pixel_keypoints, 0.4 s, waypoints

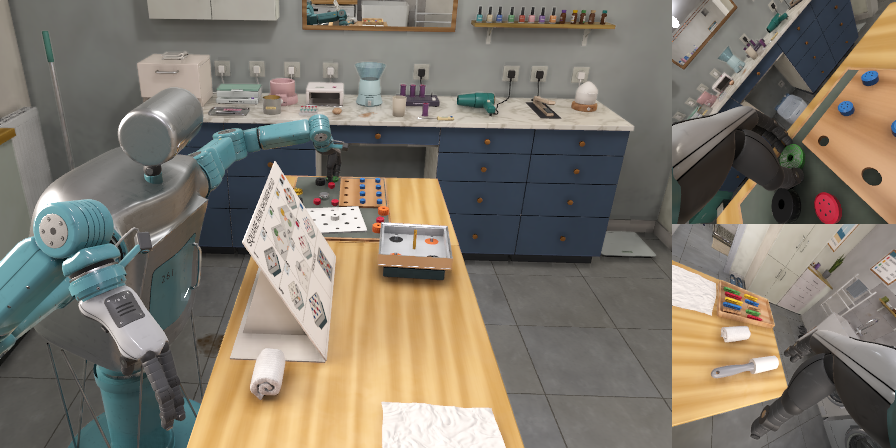R -235 208 741, -1 90 44, 70 32 -63, 96, tips 15 -12 123, 21 106 124, 4 106 125. L -12 -163 1999, -1 90 44, -25 42 -87, 36, tips 15 -20 124, 24 -71 126, 6 -71 125. Base. Camera 1588, 1 -90 -44

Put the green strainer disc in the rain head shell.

R302627500 L497363490494417494498411487t501493499i500504499m500503499 B500500500
